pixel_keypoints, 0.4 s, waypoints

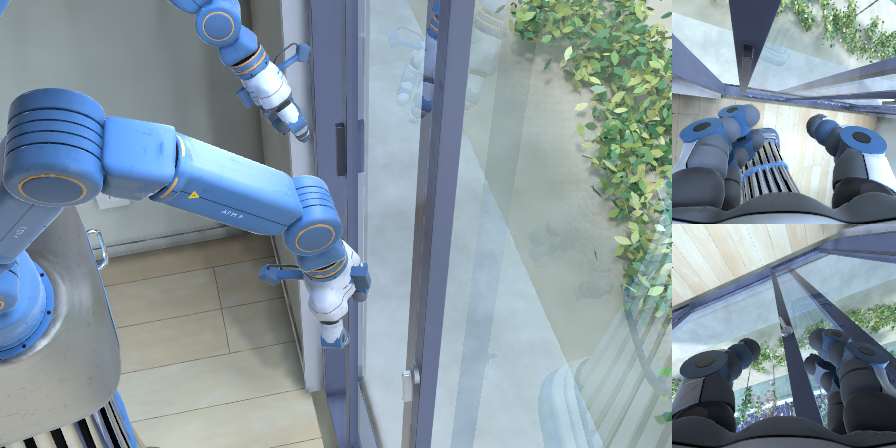R 10 115 1430, 20 57 79, 17 -82 55, 44, tips 0 -34 116, 15 32 118, -15 32 118. L -70 -164 1756, 50 69 52, 35 39 -85, 42, tips 0 33 116, 15 -32 118, -15 -32 118. Camera 2367, -1 -66 -75

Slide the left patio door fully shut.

R482565519501655523515606513t500507499i500494499m500494499 L415301516470375517462366507t500489500i500510500m500510500
